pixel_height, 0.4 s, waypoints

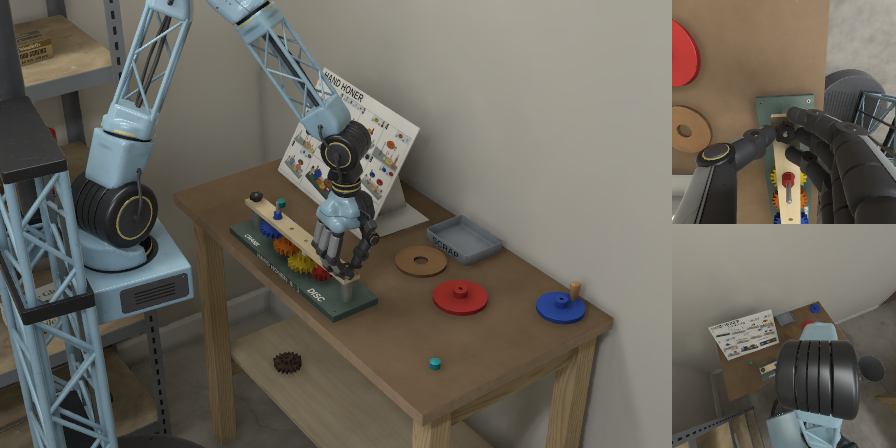R 18 1209 1786, 1 100 0, -88 1 -48, 24, tips 0 -23 176, 30 12 176, 0 25 179, -30 13 176. Base. Camera 1321, 0 53 85, 100 0 0

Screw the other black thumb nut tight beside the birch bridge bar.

R346261113501513501486t500514495i500499500m500485495r500499500 B500500500
